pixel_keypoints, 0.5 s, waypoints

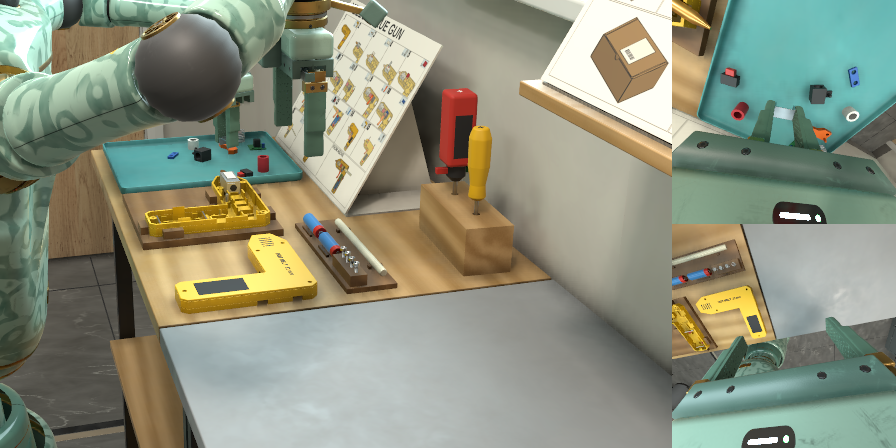R -43 -107 1252, -2 93 37, 32 36 -88, 110. L -191 -151 1931, -1 93 36, -61 -29 74, 26. Base. Camera 616, 2 -93 -36

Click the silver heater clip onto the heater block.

R463202500447336500479383500 L391258458382360455403365465 B500500500
